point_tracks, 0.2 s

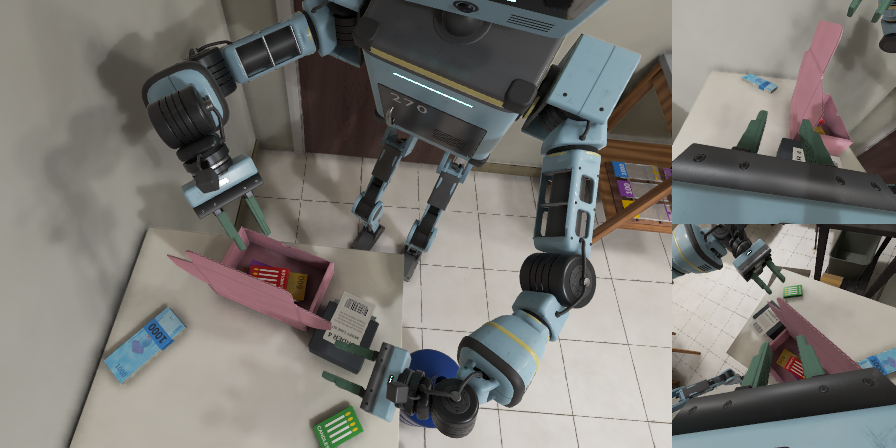R -139 18 644, 37 81 45, -82 52 -25, 36. L 0 244 692, -89 -21 41, 39 -83 41, 46. Base. Camera 921, 2 -44 -90
0: (213.8, 171.0, 0.590)
1: (265.5, 225.3, 0.651)
2: (236.1, 242.9, 0.637)
10: (399.2, 385.6, 0.642)
11: (341.9, 342.4, 0.706)
12: (327.7, 378.4, 0.678)
base: (0.000, 0.000, 0.000)

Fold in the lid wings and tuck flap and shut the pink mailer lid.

0: (209.1, 175.9, 0.563)
1: (268.3, 226.4, 0.627)
2: (240.9, 248.6, 0.610)
10: (399.3, 385.7, 0.642)
11: (342.0, 342.5, 0.706)
12: (327.8, 378.5, 0.678)
